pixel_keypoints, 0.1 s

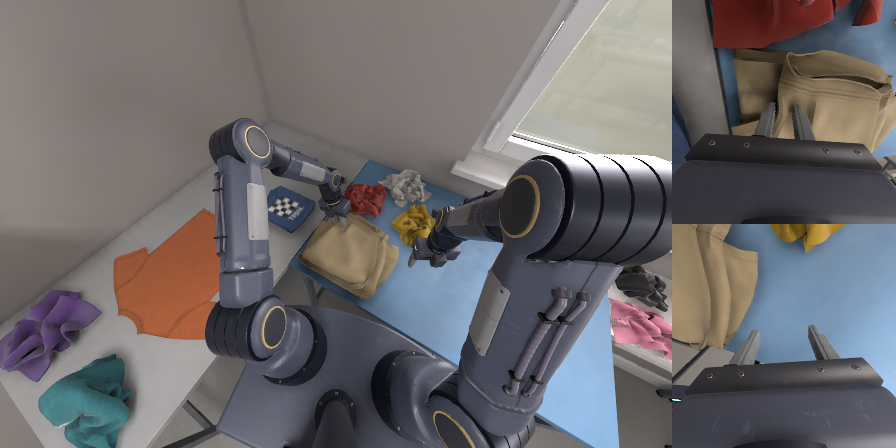R 272 122 694, 0 56 83, 100 1 0, 69. L 14 -5 879, 20 64 74, 84 29 -47, 25. Base. Camera 1556, 0 -56 -83

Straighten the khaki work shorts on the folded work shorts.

R601530500 L497465502506499504500495498 B500500500
